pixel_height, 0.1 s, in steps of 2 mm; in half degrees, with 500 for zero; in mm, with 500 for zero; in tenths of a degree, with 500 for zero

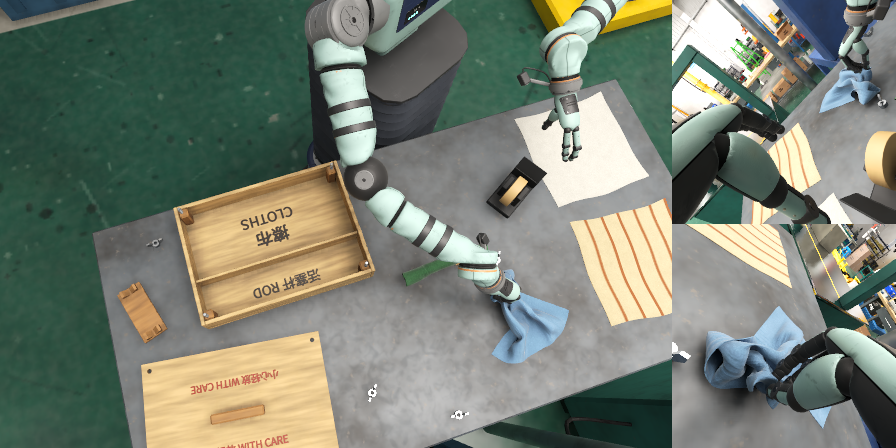R 393 1182 214, 0 100 0, 91 0 -41, 0, tips 13 37 104, 18 49 104, 3 39 104. L 509 1029 533, 8 96 -25, -29 27 92, 81, tips 13 10 103, 18 -88 105, 4 -90 106. Base. Camera 2091, 1 95 31, 100 -1 0

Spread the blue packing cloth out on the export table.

R496293457499500499500t501508497i500497499m500499499 Lt500500500i500498500m500499499 B500500500
